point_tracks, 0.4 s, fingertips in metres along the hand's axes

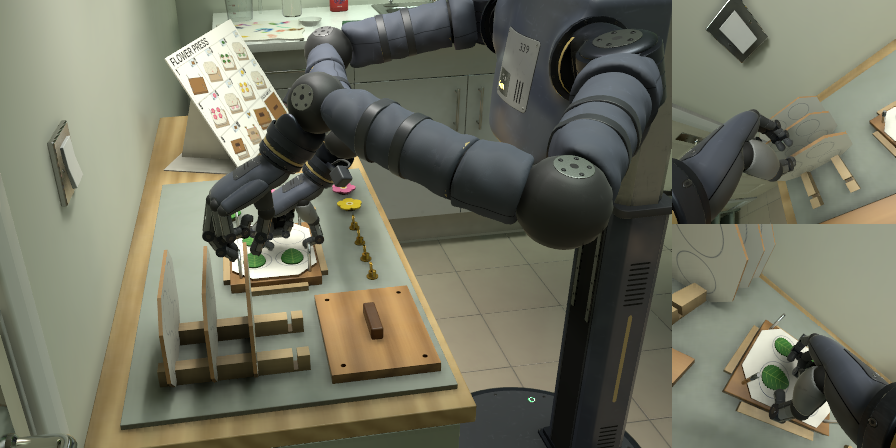R -81 45 1214, 3 89 46, -100 7 -7, 30, tips 16 16 107, 16 78 107, 6 44 73, -10 41 65, -21 39 59. L -122 30 941, 3 89 46, 99 -9 12, 15, tips 15 -32 125, 24 -61 125, 7 -62 126, -10 -40 66, -22 -39 60. Base. Camera 635, -3 -89 -46
0: (283.6, 185.4, 1.159)
1: (302.4, 248.3, 1.216)
2: (273.2, 250.4, 1.212)
3 thumb: (0.016, 0.016, 0.107)
4 index: (0.016, 0.078, 0.107)
5 middle: (0.006, 0.044, 0.073)
6 ring: (-0.010, 0.041, 0.065)
7 little: (-0.021, 0.039, 0.059)
10: (234.4, 162.0, 0.886)
11: (255.9, 244.7, 0.943)
12: (229.3, 247.2, 0.939)
13 thumb: (0.015, -0.032, 0.125)
14 index: (0.024, -0.061, 0.125)
15 middle: (0.007, -0.062, 0.126)
16 ring: (-0.010, -0.040, 0.066)
17 little: (-0.022, -0.039, 0.060)
base: (0.000, 0.000, 0.000)

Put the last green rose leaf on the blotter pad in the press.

0: (257.1, 144.4, 1.204)
1: (276.0, 208.4, 1.256)
2: (248.6, 207.4, 1.262)
3 thumb: (0.016, 0.017, 0.107)
5 middle: (0.006, 0.044, 0.074)
6 ring: (-0.010, 0.041, 0.066)
10: (234.5, 161.7, 0.887)
11: (255.9, 244.4, 0.944)
12: (229.4, 246.9, 0.939)
13 thumb: (0.016, -0.032, 0.125)
15 middle: (0.006, -0.062, 0.126)
16 ring: (-0.010, -0.040, 0.065)
17 little: (-0.021, -0.039, 0.060)
